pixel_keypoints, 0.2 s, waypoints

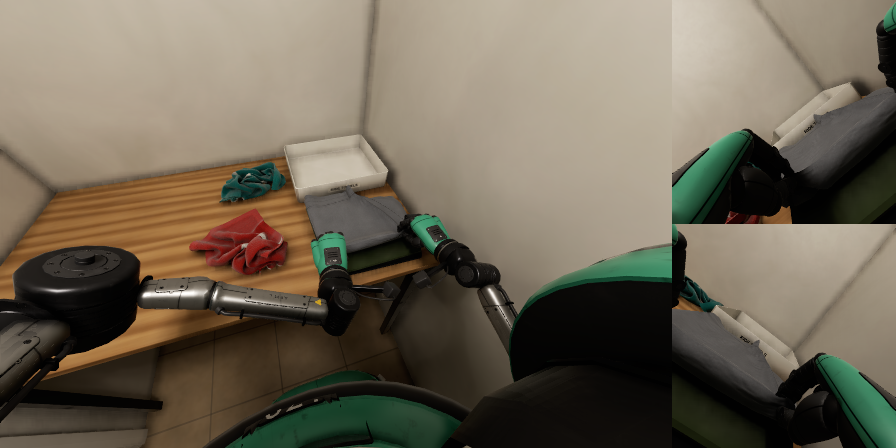R 188 27 621, -20 13 97, -27 -96 7, 1, tips 12 43 122, 21 59 126, 3 60 127, -13 51 121, -27 52 109. L -5 63 584, -8 10 99, 10 99 -9, 0, tips 20 -46 122, 21 -60 127, 4 -51 123, -13 -48 121, -27 -51 109. Base. Head -17 46. Camera 561, 0 -65 -76

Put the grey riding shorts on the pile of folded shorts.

R593516504567524504566518503t509533480i499475489m501485493r500500500l500500500 L502547505499549504498538504t501469481i498528487m501507496r500500500l500500500 B500500500 E501500
